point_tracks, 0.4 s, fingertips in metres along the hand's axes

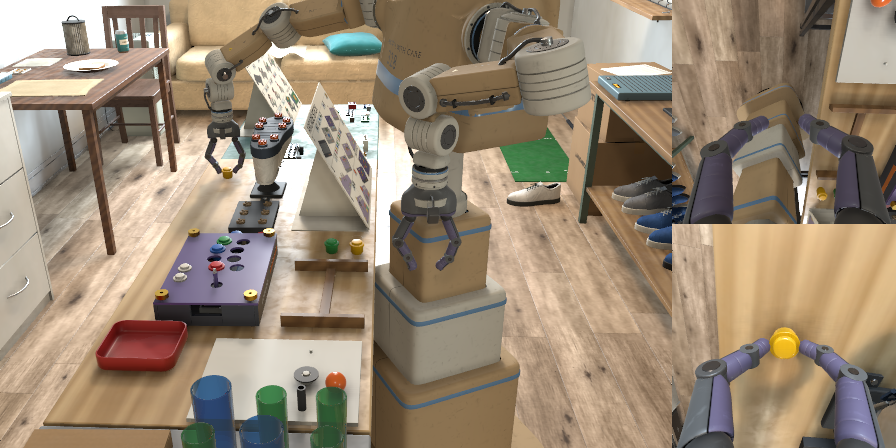R -317 -161 2047, 2 90 43, 100 -4 5, 29, tips 0 -23 145, 0 23 146. L 158 67 1228, 2 91 42, -100 2 0, 32, tips 0 24 146, 0 -24 147. Base. Camera 749, -2 -90 -43
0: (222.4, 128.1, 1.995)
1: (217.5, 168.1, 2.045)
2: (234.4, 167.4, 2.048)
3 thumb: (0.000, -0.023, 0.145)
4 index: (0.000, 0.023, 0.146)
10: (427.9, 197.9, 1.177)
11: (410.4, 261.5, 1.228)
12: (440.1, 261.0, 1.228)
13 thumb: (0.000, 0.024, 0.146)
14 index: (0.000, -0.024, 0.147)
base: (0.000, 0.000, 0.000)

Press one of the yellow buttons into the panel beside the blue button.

0: (222.1, 125.5, 1.991)
1: (219.8, 165.5, 2.042)
2: (231.6, 165.0, 2.044)
3 thumb: (0.000, -0.015, 0.143)
4 index: (0.000, 0.011, 0.142)
10: (427.8, 197.9, 1.177)
11: (410.2, 261.5, 1.228)
12: (440.1, 260.9, 1.228)
14 index: (0.000, -0.025, 0.146)
